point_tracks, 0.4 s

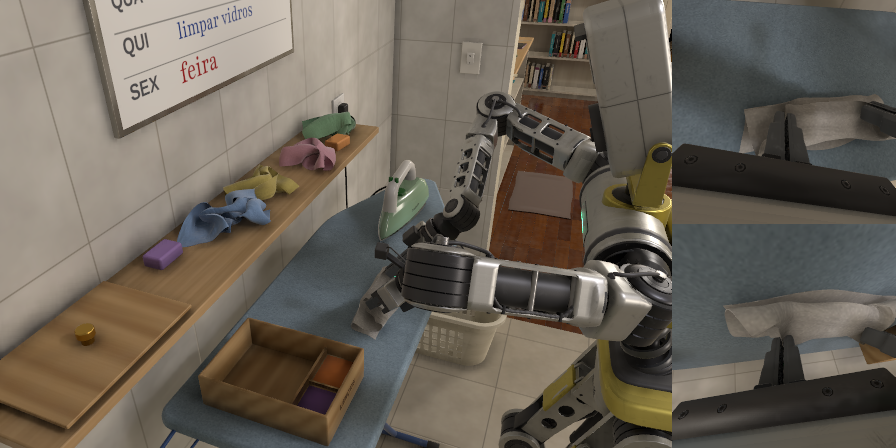R 127 106 1263, -67 61 42, -8 50 -86, 3. L 79 164 1165, -50 41 76, 66 -39 64, 2. Base. Camera 1653, -2 -87 -50
0: (429.6, 237.7, 1.213)
1: (390.6, 266.7, 1.273)
2: (390.6, 272.3, 1.253)
10: (406.9, 282.5, 1.073)
11: (375.9, 298.6, 1.172)
12: (369.5, 303.7, 1.158)
base: (0.000, 0.000, 0.000)

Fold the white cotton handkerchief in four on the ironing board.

0: (429.6, 235.7, 1.212)
1: (390.5, 264.1, 1.274)
2: (390.5, 270.4, 1.252)
10: (406.5, 280.9, 1.070)
11: (374.8, 297.7, 1.167)
12: (369.0, 302.3, 1.154)
